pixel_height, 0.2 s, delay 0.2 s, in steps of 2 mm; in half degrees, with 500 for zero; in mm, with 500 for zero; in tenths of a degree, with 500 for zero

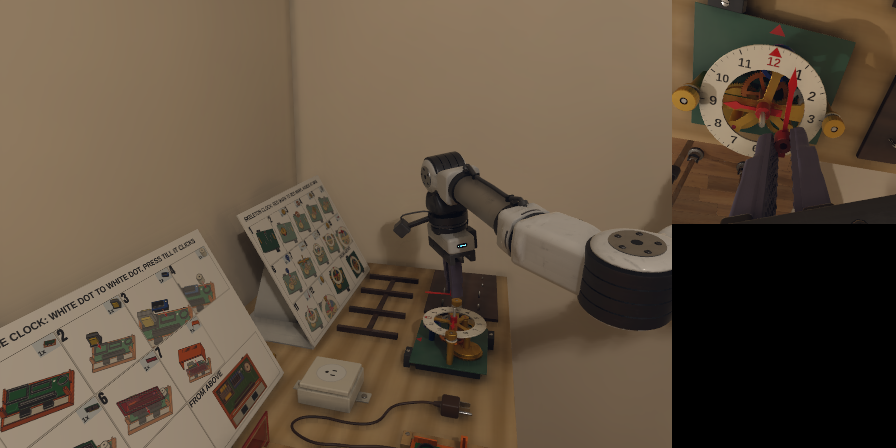R 216 374 803, 14 99 2, -15 0 99, 11. Base. Camera 1305, -1 29 96, 100 2 0

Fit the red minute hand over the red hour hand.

R454296460500508500495
